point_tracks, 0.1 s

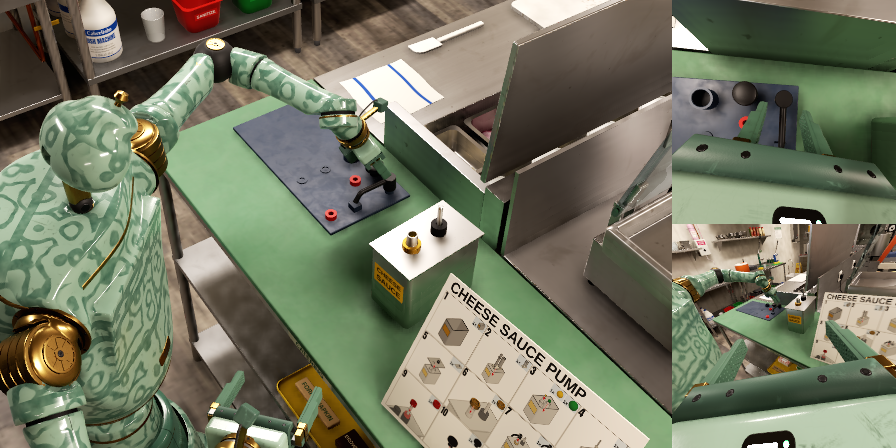R -85 237 1301, 32 -53 78, 95 14 -29, 110. L 96 -129 2003, 44 46 77, 42 65 -63, 46. Base. Camera 1450, -1 -70 -72
0: (242.1, 449.0, 1.207)
1: (234.4, 379.4, 1.320)
2: (318.1, 397.0, 1.282)
10: (355.4, 136.0, 1.910)
11: (385.2, 174.0, 1.982)
12: (371.7, 155.7, 2.024)
base: (0.000, 0.000, 0.000)

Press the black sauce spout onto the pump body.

0: (242.1, 449.0, 1.207)
1: (234.4, 379.4, 1.320)
2: (318.2, 397.0, 1.282)
10: (355.6, 136.0, 1.911)
11: (385.4, 174.0, 1.983)
12: (371.9, 155.6, 2.024)
